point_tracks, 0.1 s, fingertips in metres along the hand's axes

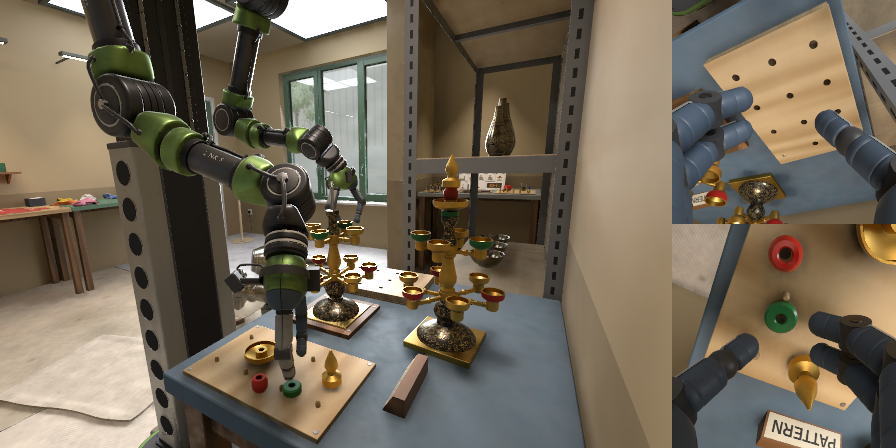R -64 190 458, 3 98 20, 0 -20 98, 33, tips 0 -26 145, 12 24 146, -12 24 147. L 35 -14 925, 13 99 1, 88 -12 47, 40, tips 0 29 145, 12 -28 147, -12 -28 146. Base. Camera 333, -3 -98 -19
0: (285.2, 276.4, 0.434)
1: (287.5, 367.4, 0.432)
2: (292.7, 345.1, 0.484)
3 thumb: (0.000, -0.026, 0.145)
4 index: (0.012, 0.024, 0.146)
5 middle: (-0.012, 0.024, 0.147)
10: (341.7, 177.0, 0.924)
11: (356.0, 217.0, 0.939)
12: (338.0, 219.4, 0.911)
13 thumb: (0.000, 0.029, 0.145)
14 index: (0.012, -0.028, 0.147)
15 middle: (-0.012, -0.028, 0.146)
base: (0.000, 0.000, 0.000)

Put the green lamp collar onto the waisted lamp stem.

0: (283.5, 280.2, 0.432)
1: (285.5, 371.9, 0.430)
2: (291.7, 348.7, 0.482)
5 middle: (-0.012, 0.025, 0.147)
10: (341.6, 177.0, 0.924)
11: (356.0, 216.9, 0.939)
12: (337.9, 219.4, 0.911)
14 index: (0.012, -0.029, 0.147)
